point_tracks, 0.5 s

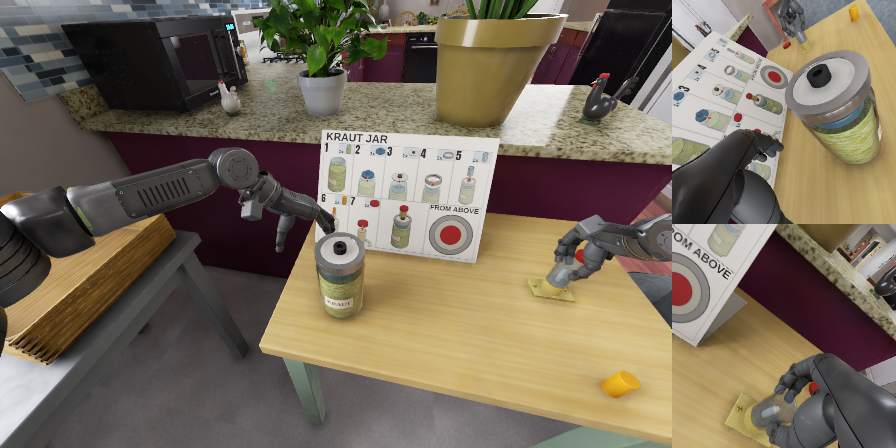R 483 88 527, 3 76 65, 26 -64 72, 29, tips 15 24 124, 24 69 125, 6 68 125, -10 40 63, -21 40 57. L -68 39 576, 3 77 64, -95 23 -23, 96, tips 15 12 123, 21 -106 124, 4 -106 125, -13 -106 122, -28 -105 102. Base. Camera 510, -3 -76 -65
0: (607.3, 221.6, 0.449)
1: (573.6, 275.0, 0.509)
2: (564.0, 256.9, 0.545)
3: (0.015, 0.024, 0.124)
4: (0.024, 0.069, 0.125)
5: (0.006, 0.068, 0.125)
6: (-0.010, 0.040, 0.063)
7: (-0.021, 0.040, 0.057)
10: (298.2, 195.8, 0.499)
11: (279.1, 246.5, 0.563)
12: (329.2, 234.1, 0.589)
13: (0.015, 0.012, 0.123)
14: (0.021, -0.106, 0.124)
15: (0.004, -0.106, 0.125)
16: (-0.013, -0.106, 0.122)
17: (-0.028, -0.105, 0.102)
base: (0.000, 0.000, 0.000)

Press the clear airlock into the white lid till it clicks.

0: (614.1, 209.3, 0.431)
1: (576.7, 263.3, 0.497)
2: (569.6, 250.7, 0.522)
3: (0.018, 0.053, 0.114)
4: (0.022, 0.052, 0.120)
5: (0.006, 0.054, 0.119)
6: (-0.010, 0.040, 0.059)
7: (-0.021, 0.040, 0.053)
10: (298.2, 195.9, 0.499)
11: (279.1, 246.6, 0.563)
12: (329.2, 234.2, 0.589)
16: (-0.013, -0.107, 0.122)
